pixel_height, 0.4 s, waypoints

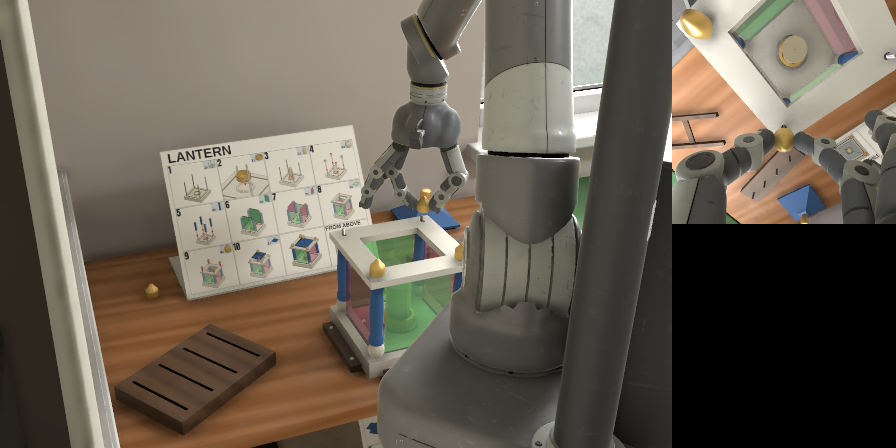R 146 574 1265, 0 100 -1, -94 0 34, 19, tips 0 -22 175, 30 94 176, 0 20 177, -30 103 173. Base. Camera 793, 0 44 90, 100 1 0

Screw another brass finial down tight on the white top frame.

R422200216502500501485t500509497i500500500m500488495r500505497 B500500500
